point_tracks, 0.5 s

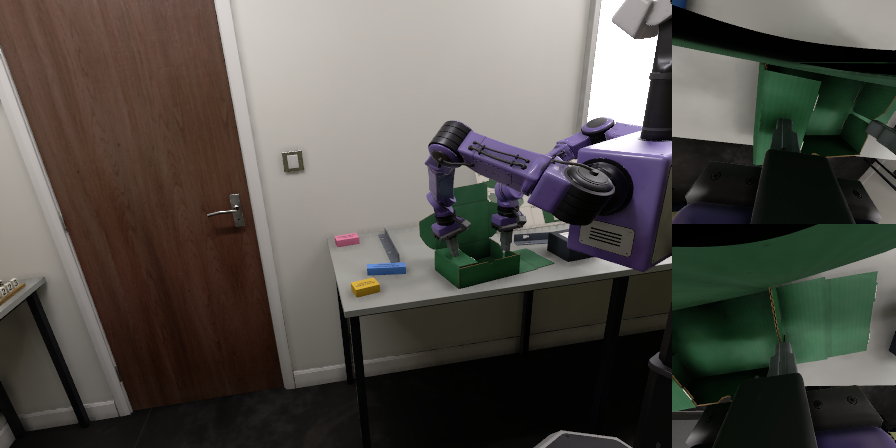R 599 80 1397, 9 93 35, 96 -18 23, 0. L 404 96 1349, 32 86 40, 90 -41 14, 0. Base. Camera 695, -10 -93 -35
0: (506.7, 213.8, 1.354)
1: (502.1, 246.2, 1.394)
2: (506.9, 245.2, 1.399)
10: (445.9, 220.8, 1.301)
11: (455.9, 249.9, 1.350)
12: (450.8, 252.3, 1.347)
base: (0.000, 0.000, 0.000)

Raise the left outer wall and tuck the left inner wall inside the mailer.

0: (506.6, 217.7, 1.361)
1: (502.3, 249.8, 1.401)
2: (507.1, 248.7, 1.406)
10: (436.8, 222.8, 1.296)
11: (448.2, 252.1, 1.347)
12: (433.0, 257.4, 1.336)
